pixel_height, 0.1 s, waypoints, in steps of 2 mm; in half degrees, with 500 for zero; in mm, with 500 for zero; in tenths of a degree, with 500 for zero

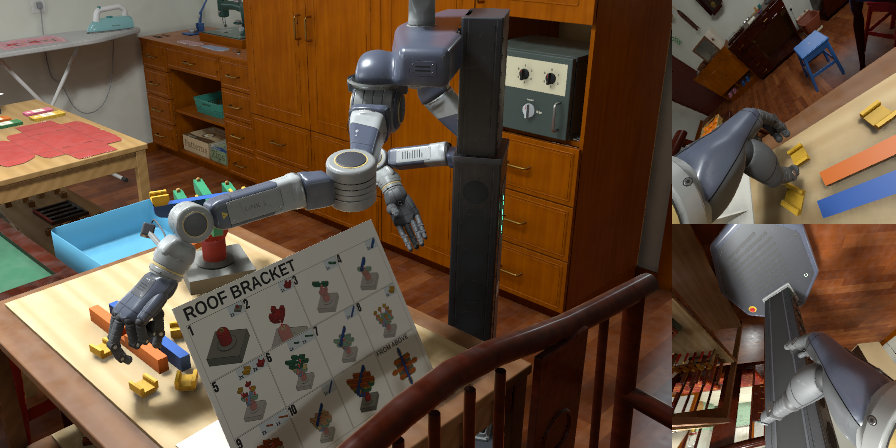R 162 843 1881, 13 13 -98, 38 91 17, 96, tips 15 -12 123, 21 106 124, 4 106 125, -13 107 122, -28 104 102. L -357 714 1126, -2 100 -1, 72 2 69, 46, tips 15 -16 125, 24 -77 126, 6 -76 125, -10 -40 66, -21 -39 59. Base. Camera 1606, -1 40 92, 100 3 0

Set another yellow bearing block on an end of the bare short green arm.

R403230381500500500500t500500500 L139360437499493500501t500500500i500499500m500499500r500500499l500500500 B500501499
